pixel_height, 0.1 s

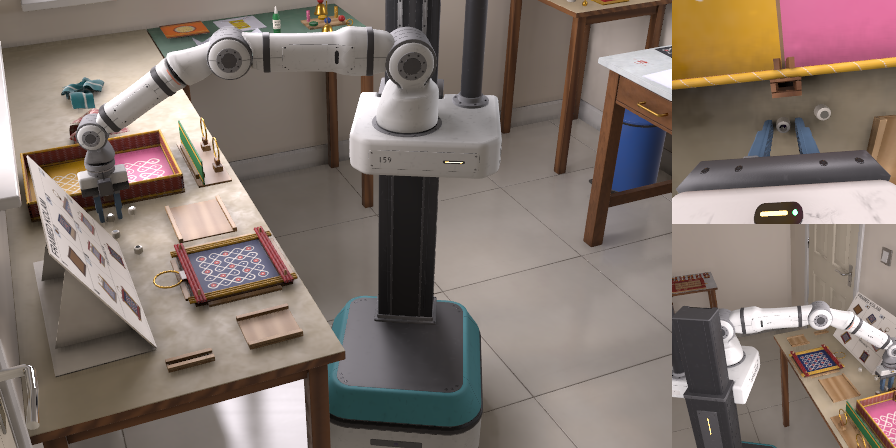R -576 1021 1752, 1 100 0, 94 -1 35, 31. Base. Camera 1037, -1 52 86, 100 2 0

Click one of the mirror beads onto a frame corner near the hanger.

R110214016500500500469
